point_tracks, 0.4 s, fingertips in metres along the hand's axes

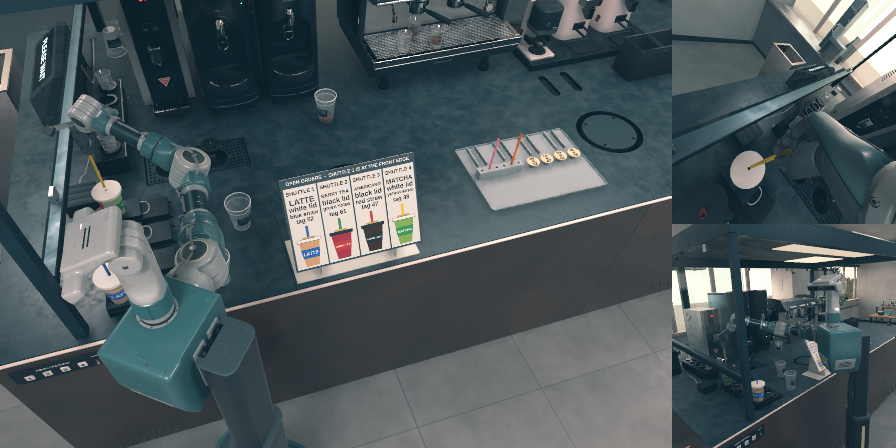R -756 -225 1632, -4 66 75, -64 -59 49, 0, tips 15 39 125, 24 51 125, 6 53 125, -10 41 63, -22 40 57. Base. Camera 1438, 0 -64 -77
0: (73.1, 116.8, 1.543)
1: (87.5, 150.6, 1.627)
2: (84.8, 147.1, 1.637)
3 thumb: (0.015, 0.039, 0.125)
4 index: (0.024, 0.051, 0.125)
5 middle: (0.006, 0.053, 0.125)
6 ring: (-0.010, 0.041, 0.063)
7 little: (-0.022, 0.040, 0.057)
base: (0.000, 0.000, 0.000)

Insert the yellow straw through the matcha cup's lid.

0: (74.1, 119.2, 1.549)
1: (88.3, 152.7, 1.634)
2: (85.6, 149.3, 1.644)
3 thumb: (0.015, 0.042, 0.124)
4 index: (0.023, 0.050, 0.125)
5 middle: (0.006, 0.052, 0.124)
7 little: (-0.021, 0.040, 0.057)
